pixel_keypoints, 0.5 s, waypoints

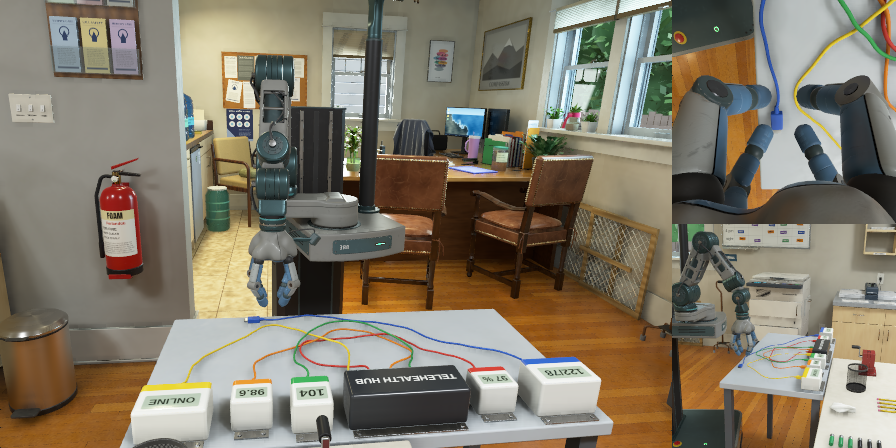R -147 167 1069, -3 98 21, -56 16 -81, 41, tips 0 -30 158, 30 0 158, 0 30 157, -30 0 158. Base. Camera 509, 3 -97 -26

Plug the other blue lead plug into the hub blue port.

R430544503440610507421622510t500500500i499500500m500500500r500500500 B500500500
